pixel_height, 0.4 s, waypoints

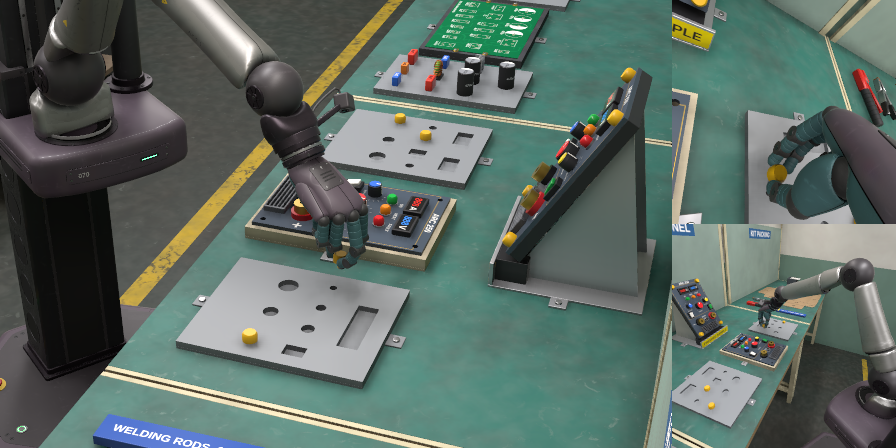R 9 810 1282, 0 100 0, 68 0 -73, 12, tips 15 32 125, 25 58 126, 6 59 125, -10 40 61, -21 40 55. Base. Camera 870, 0 51 86, 100 0 0

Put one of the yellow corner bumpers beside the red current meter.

R383213074501484499488t502513496i498492497m500495498r500501497l500501498
